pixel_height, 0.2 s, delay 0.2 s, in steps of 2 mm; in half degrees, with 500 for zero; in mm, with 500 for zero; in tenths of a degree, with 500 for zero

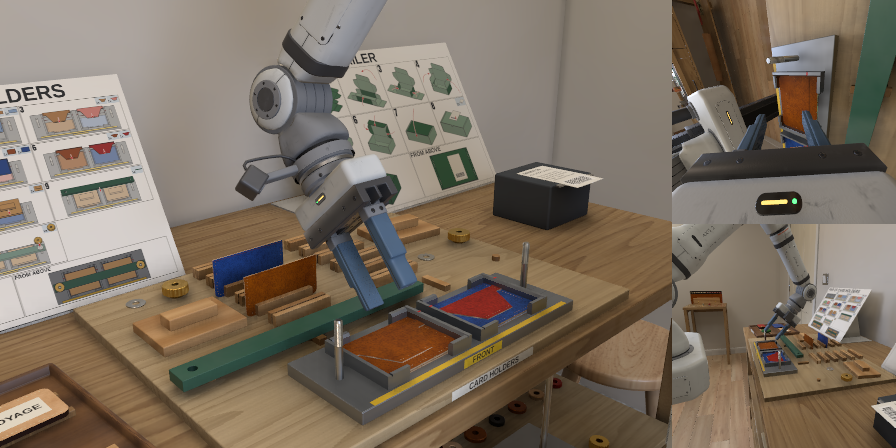R 44 280 611, 42 76 -50, -49 65 58, 51. Base. Camera 1191, -1 33 94, 100 2 0

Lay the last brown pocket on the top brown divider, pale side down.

R326255460532500527471
